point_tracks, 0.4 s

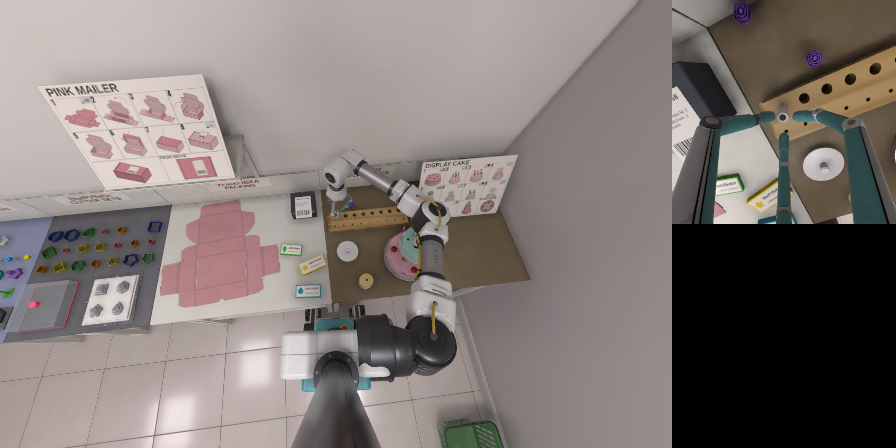R 5 -63 1143, 1 42 91, 68 66 -32, 28, tips 0 -20 200, 18 10 199, -18 10 199. Base. Camera 1111, 0 -42 -91
0: (335.8, 195.8, 1.035)
1: (332.5, 206.0, 1.151)
2: (339.6, 212.7, 1.136)
3: (0.000, -0.020, 0.200)
4: (0.018, 0.010, 0.199)
5: (-0.018, 0.010, 0.199)
base: (0.000, 0.000, 0.000)

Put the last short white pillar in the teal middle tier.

0: (335.9, 199.0, 1.061)
1: (332.4, 208.5, 1.178)
2: (339.4, 215.1, 1.163)
4: (0.017, 0.011, 0.199)
5: (-0.018, 0.011, 0.199)
